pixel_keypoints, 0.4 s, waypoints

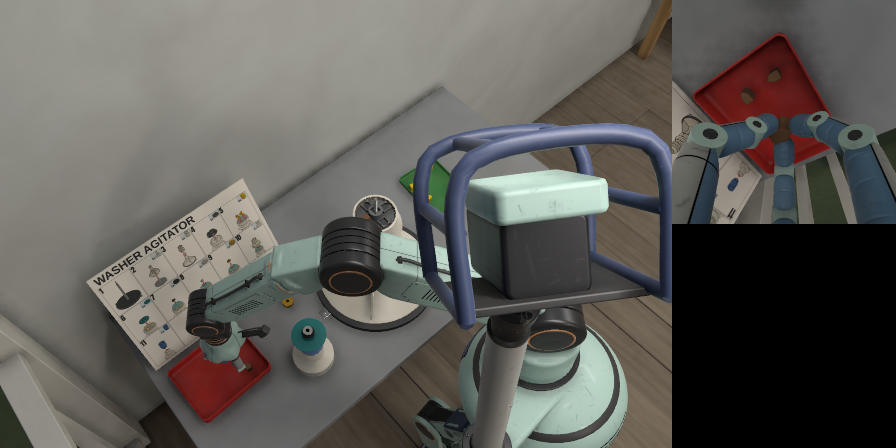R -233 298 1404, 5 51 86, -35 81 -47, 12, tips 0 -14 146, 12 7 145, -12 7 146. Base. Camera 1463, -5 -52 -85

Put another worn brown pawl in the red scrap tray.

R378688520390709516386720520t500508496i493495496m510492494
